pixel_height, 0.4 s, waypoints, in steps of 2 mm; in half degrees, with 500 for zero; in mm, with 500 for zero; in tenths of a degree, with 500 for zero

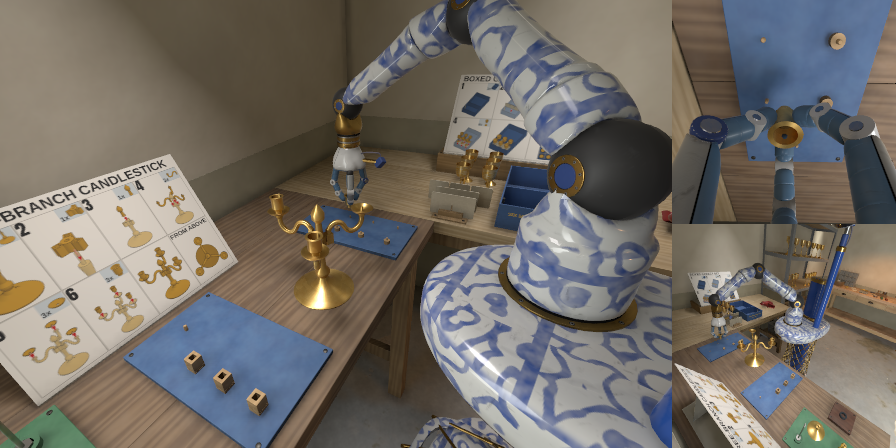R 21 382 813, 0 100 1, -86 0 -50, 19, tips 0 -16 146, 15 8 146, -17 10 146. Base. Camera 1274, -2 50 87, 100 5 0

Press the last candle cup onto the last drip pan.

R350188476499500500485t500519489i475488484m526485483 B500500500
